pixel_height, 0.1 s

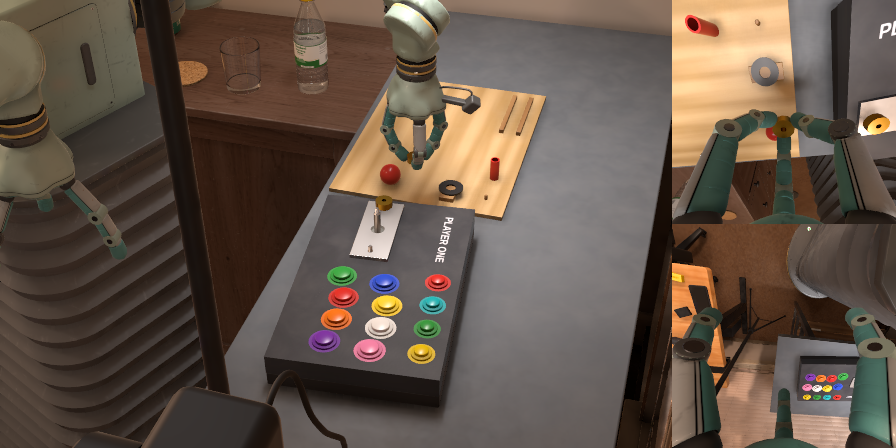R -364 747 944, 0 100 0, 67 0 74, 142, tips 0 -82 147, 71 41 147, -71 41 147. L 84 937 1369, 0 100 0, 7 0 -100, 19, tips 0 17 146, 15 -8 146, -16 -9 146. Base. Camera 1022, -3 61 79, 100 5 0

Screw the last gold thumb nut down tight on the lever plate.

R051241274 L410157095500474500485t500490496i487506494m513508493 B500500500
